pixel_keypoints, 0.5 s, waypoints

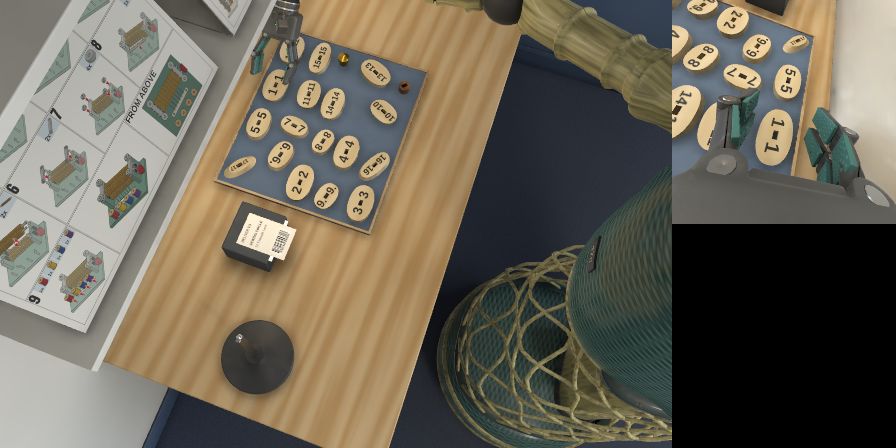R -154 -369 1483, -24 86 46, -94 -32 11, 71. Base. Camera 1369, 0 -32 -95

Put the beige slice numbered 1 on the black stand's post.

R448216529454295528421278528 B500500500
